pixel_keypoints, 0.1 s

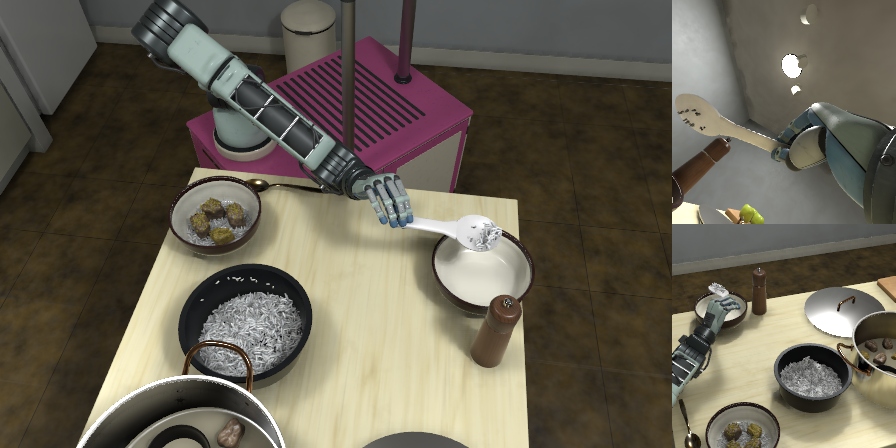R 113 -7 937, 41 82 -39, 19 -49 -85, 0, tips 13 32 104, 16 45 105, 3 44 105, -11 41 102, -23 42 92. Camera 913, -2 -61 -79

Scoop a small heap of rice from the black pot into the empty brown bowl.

R538407502566498503570488503t502533481i500479488m501491495r502493496l500500500
